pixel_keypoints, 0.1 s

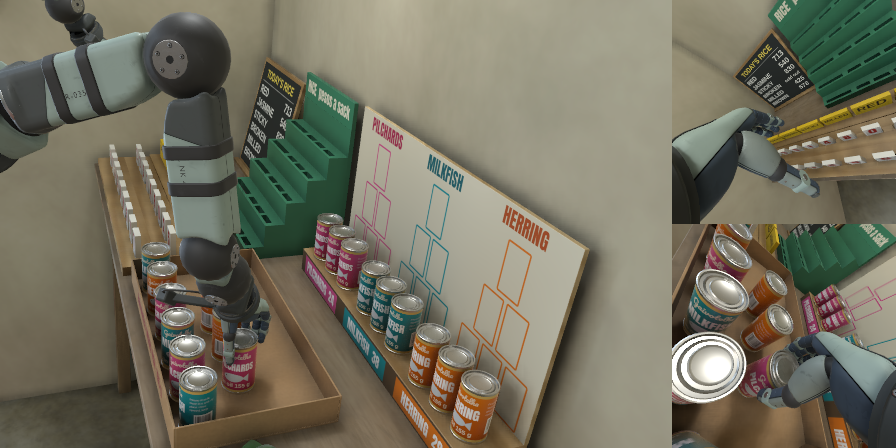R -149 188 968, -11 90 42, 27 -38 88, 51, tips 13 7 104, 17 71 105, 3 71 106, -10 71 102. L -473 -286 1350, -11 90 42, -61 27 -75, 81, tips 13 10 103, 18 -89 104, 3 -89 105, -11 -90 102. Base. Camera 669, 11 -90 -42

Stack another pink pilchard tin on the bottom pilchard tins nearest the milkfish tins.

R406581500395695508409667492t499502500i501498500m500495500r500495500 L279215500260304500300297500 B500500500
